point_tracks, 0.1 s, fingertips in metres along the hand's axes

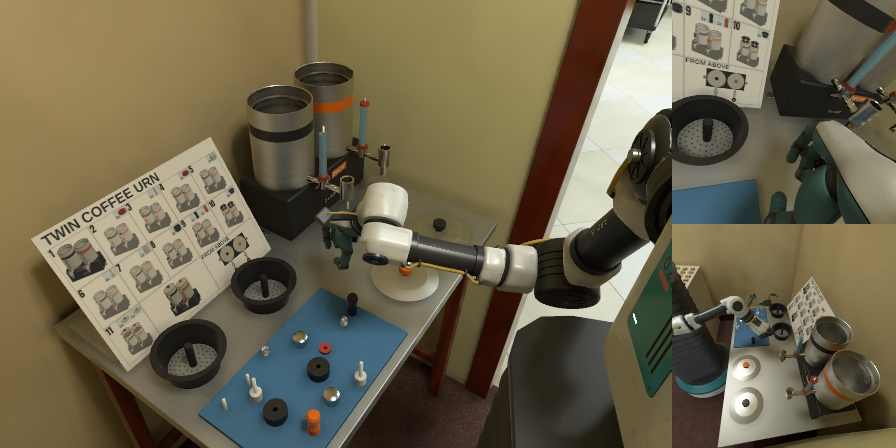R -7 68 1034, -19 80 56, -37 -59 72, 21, tips 17 22 107, 17 72 108, 6 44 74, -9 40 66, -21 39 59. Base. Camera 833, 1 -77 -64
0: (343.3, 208.0, 0.966)
1: (335.2, 262.4, 1.019)
2: (327.7, 249.6, 1.049)
3 thumb: (0.017, 0.022, 0.107)
4 index: (0.017, 0.072, 0.108)
5 middle: (0.006, 0.044, 0.074)
6 ring: (-0.009, 0.040, 0.066)
7 little: (-0.021, 0.039, 0.059)
base: (0.000, 0.000, 0.000)

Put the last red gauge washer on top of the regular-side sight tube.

0: (344.8, 208.4, 0.959)
1: (336.5, 263.1, 1.012)
2: (328.9, 250.1, 1.041)
3 thumb: (0.016, 0.021, 0.107)
6 ring: (-0.010, 0.040, 0.066)
base: (-0.016, 0.032, 0.020)
